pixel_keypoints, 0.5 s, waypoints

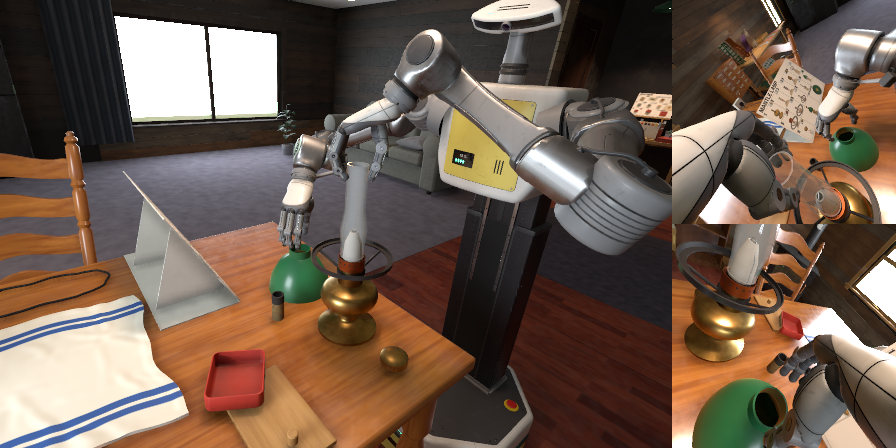R -93 34 945, -5 92 40, -26 37 -89, 71, tips 11 7 134, 25 95 136, 6 95 135, -11 96 131. L 45 -102 707, -5 92 40, 98 12 -15, 36, tips 15 -26 134, 26 -77 135, 7 -78 135, -11 -73 132. Base. Camera 1317, 5 -92 -40

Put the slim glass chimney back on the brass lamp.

R464453500470508500458528500t500500500i500500500m500501500r500500500 L527336506533431505513427506t501475492i497517496m500508498r500500500 B500500500
